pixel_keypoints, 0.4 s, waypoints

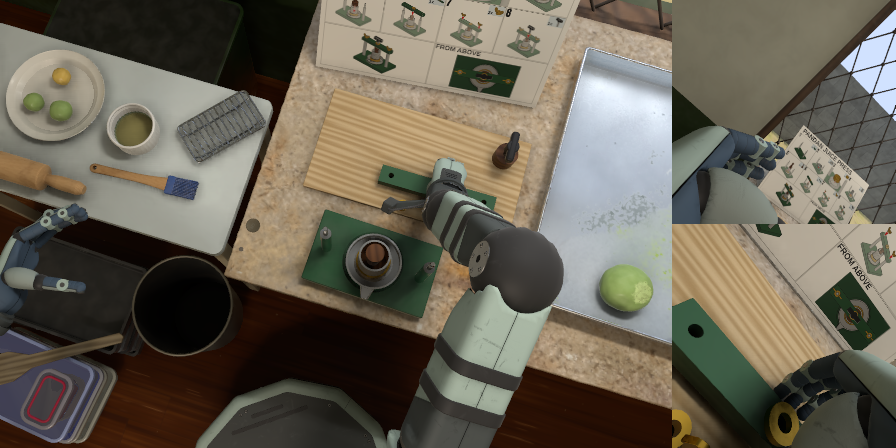R 178 -62 1109, 0 27 96, 30 -92 25, 46, tips 13 10 104, 18 69 106, 4 69 105, -10 70 102. L -317 30 755, 98 -20 0, 19 92 -34, 81, tips 13 10 103, 18 -89 104, 3 -89 105, -11 -90 102. Base. Camera 1093, 0 -22 -98

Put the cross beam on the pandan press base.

R610412501593470502602425500t500504500i500496500m500495500r500496500 L147565500242594500238479500 B500500500
